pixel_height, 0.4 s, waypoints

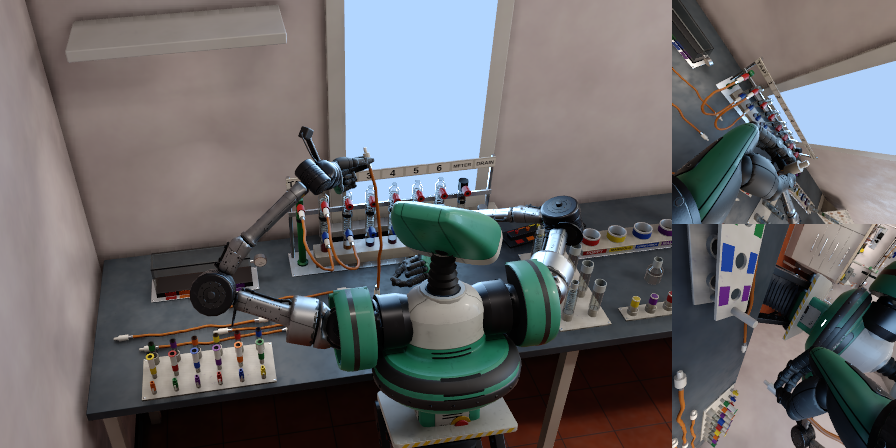R 135 1355 1479, -91 28 -31, 37 19 -91, 0, tips 16 44 121, 22 52 124, 6 50 122, -10 40 60, -21 39 55. L 52 1000 1512, 86 8 51, 42 -68 -60, 9, tips 13 -30 125, 25 -53 126, 6 -54 125, -10 -43 56, -22 -42 51. Base. Camera 1520, -1 62 79, 100 2 0

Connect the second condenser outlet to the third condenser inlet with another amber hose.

R399287144532487492500t500501503i501497501m501499502r500500506l500499505 L360182476477484509491t505474491i496512495m499510495r500500500l501501501 B500500500
